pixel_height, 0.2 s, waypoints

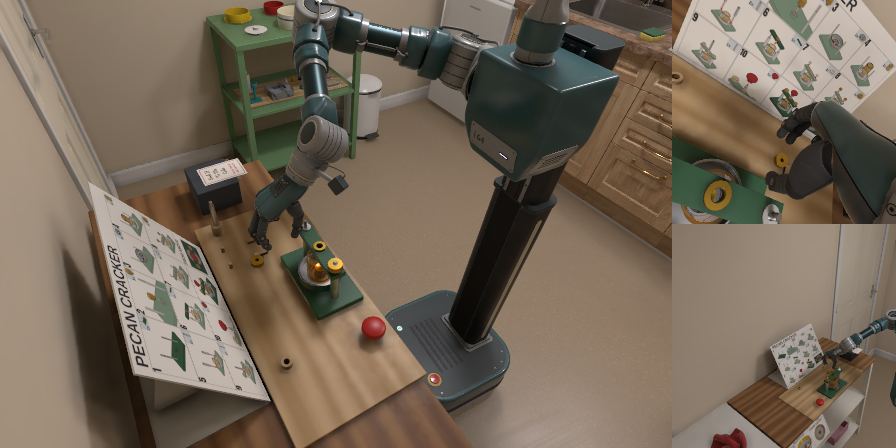R -103 613 585, 0 100 0, -89 0 -45, 45, tips 15 17 124, 24 77 125, 6 77 126, -10 41 66, -21 39 60. Base. Camera 746, 1 70 71, 100 -2 0

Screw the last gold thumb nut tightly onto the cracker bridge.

R262235111500506500499t500500500i500500500m500500500r500500500l500500500 B500500500
